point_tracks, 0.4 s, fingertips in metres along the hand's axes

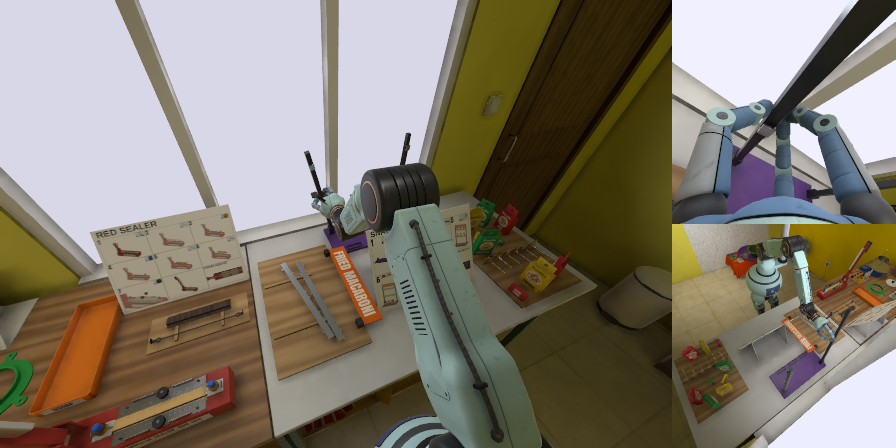R -49 -112 938, -35 -49 80, 89 -44 12, 10, tips 0 -23 147, 4 4 146, -10 4 144. Base. Camera 1578, 0 -75 -66
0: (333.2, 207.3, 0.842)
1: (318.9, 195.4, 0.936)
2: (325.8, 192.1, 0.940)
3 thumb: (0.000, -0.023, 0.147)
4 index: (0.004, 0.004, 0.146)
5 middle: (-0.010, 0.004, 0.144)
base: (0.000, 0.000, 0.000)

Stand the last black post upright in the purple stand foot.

0: (339.2, 200.1, 0.854)
1: (325.0, 190.7, 0.952)
2: (329.7, 189.0, 0.956)
3 thumb: (0.000, -0.008, 0.140)
4 index: (0.001, -0.007, 0.141)
5 middle: (-0.007, -0.002, 0.142)
